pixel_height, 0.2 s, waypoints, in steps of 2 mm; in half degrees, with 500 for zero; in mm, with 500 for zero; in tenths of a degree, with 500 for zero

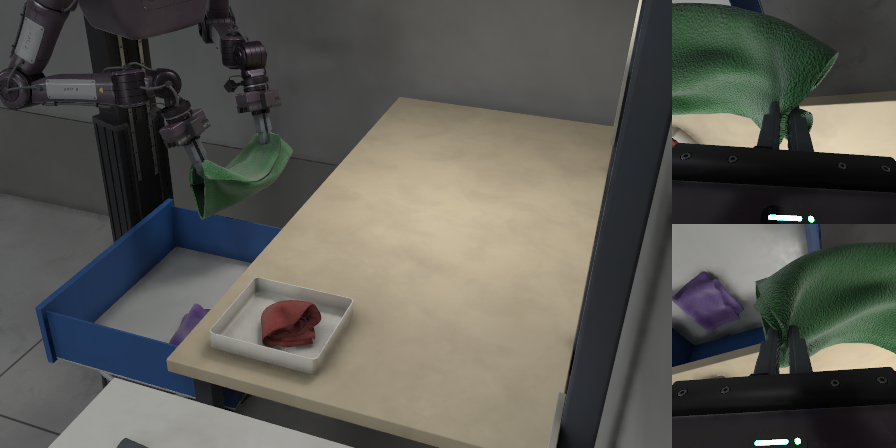R -314 797 1644, 35 93 -11, 52 -10 85, 9. L -178 799 1804, 17 93 -33, 65 15 75, 7. Base. Camera 1737, 0 50 86, 100 0 0

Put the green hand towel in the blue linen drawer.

R203164470501500499497 L267138468501500500496 B501486508
